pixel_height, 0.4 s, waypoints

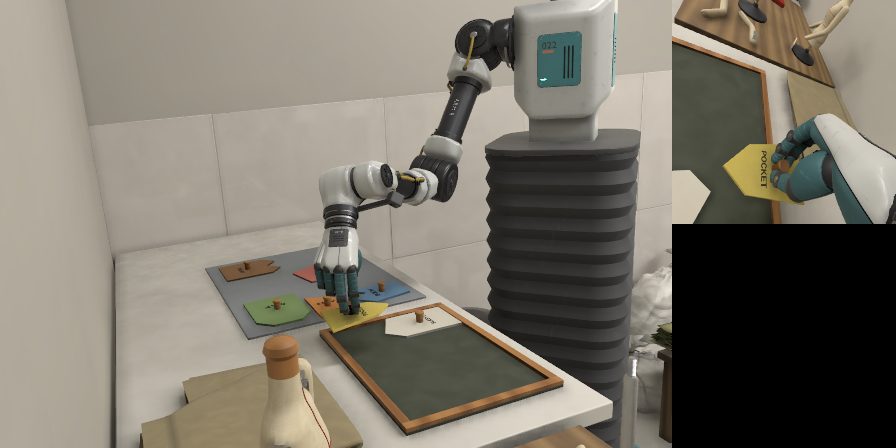R -3 395 956, 2 100 -1, -16 -1 -99, 7, tips 16 35 124, 24 56 125, 6 58 126, -9 41 61, -21 40 55. Base. Camera 483, -2 25 97, 100 8 0

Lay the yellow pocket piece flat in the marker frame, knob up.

R394332077500500500493t500504498i499498499m500497499r500500500l500500500 B500500500
